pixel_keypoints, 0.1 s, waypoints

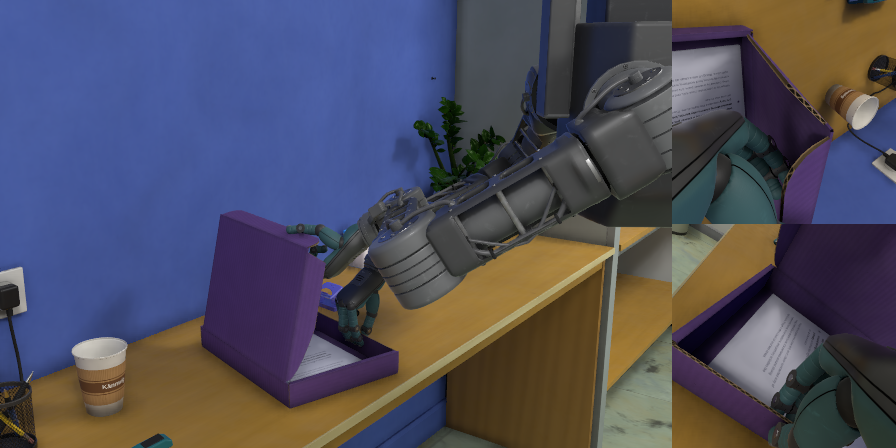R 47 228 1545, 1 97 24, -81 15 -57, 0, tips 15 40 124, 24 52 125, 7 52 125, -10 43 56. L -81 40 1379, -93 -23 29, 21 -97 -8, 32, tips 15 -19 125, 23 -66 124, 7 -65 125, -10 -41 64. Base. Camera 1374, -1 -97 -24

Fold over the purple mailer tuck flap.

R522582500528666501518671499t504530484i497488495m498481488r500499500 L516564500455521500450558499t499490498i502494501m500497500r500500500 B500500500
